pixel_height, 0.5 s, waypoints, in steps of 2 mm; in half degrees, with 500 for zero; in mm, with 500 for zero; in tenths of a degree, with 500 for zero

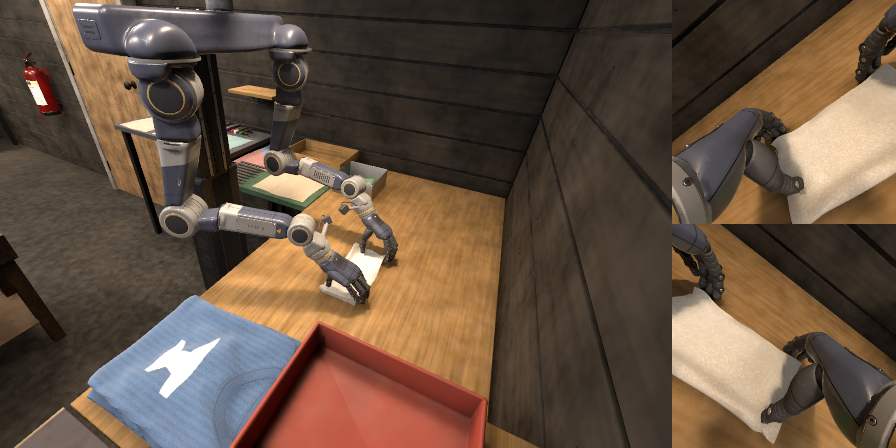R 66 646 633, 10 99 9, 93 -6 -36, 96, tips 15 -11 123, 21 100 125, 4 100 125, -13 100 122, -27 98 105. L 167 646 794, 0 99 -14, -84 7 54, 76, tips 15 1 124, 21 -90 125, 4 -90 125, -13 -91 121, -28 -92 108. Base. Camera 1469, 3 55 83, 100 -5 0

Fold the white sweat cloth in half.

R347288411500500500496t499505501i500500500m500500500r500500500l500502499 L375254411500500500497t498496501i500500500m500500500r500500500l500500500 B500500500
